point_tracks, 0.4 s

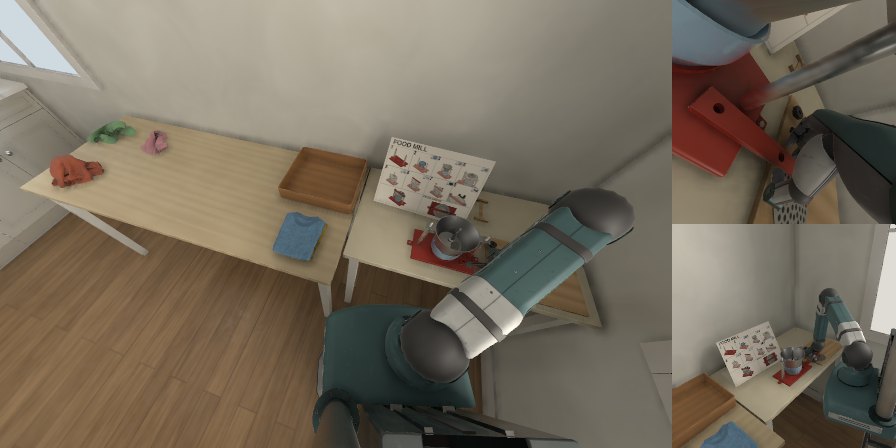R 625 176 904, 31 66 68, 49 -72 48, 24, tips 16 20 106, 17 74 107, 6 43 75. Base. Head 2 56. Camera 863, 0 -55 -83
0: (495.0, 249.3, 0.822)
1: (489.0, 271.2, 0.893)
2: (490.7, 262.3, 0.914)
3: (0.016, 0.020, 0.106)
4: (0.017, 0.074, 0.107)
5: (0.006, 0.043, 0.075)
base: (0.000, 0.000, 0.000)
head: (0.029, 0.984)

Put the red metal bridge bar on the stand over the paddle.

0: (493.0, 250.7, 0.832)
1: (487.2, 272.3, 0.902)
2: (489.0, 263.4, 0.924)
3: (0.016, 0.019, 0.106)
head: (0.027, 0.984)
